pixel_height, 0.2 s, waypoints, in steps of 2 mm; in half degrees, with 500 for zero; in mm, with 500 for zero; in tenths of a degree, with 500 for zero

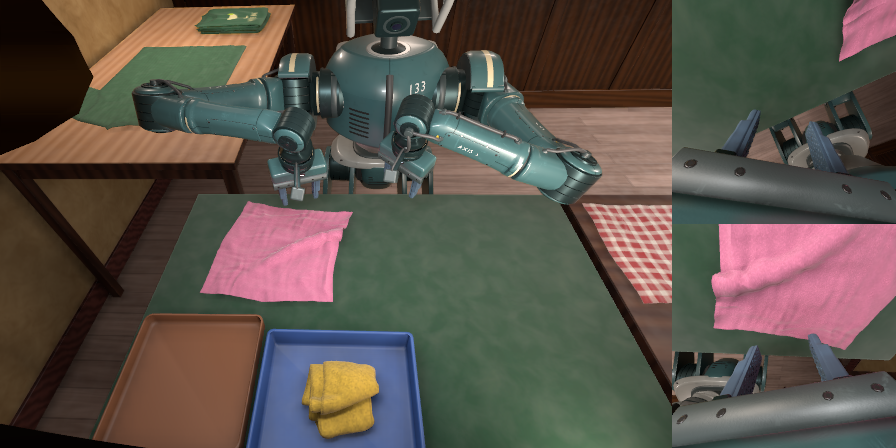R -101 548 611, -7 97 25, -95 0 -30, 60. L 130 546 640, 1 97 26, -74 -17 65, 59. Base. Camera 1448, -3 73 69, 100 3 0

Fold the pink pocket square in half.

R297188448504486501502 L400183449494505488500 B500500500
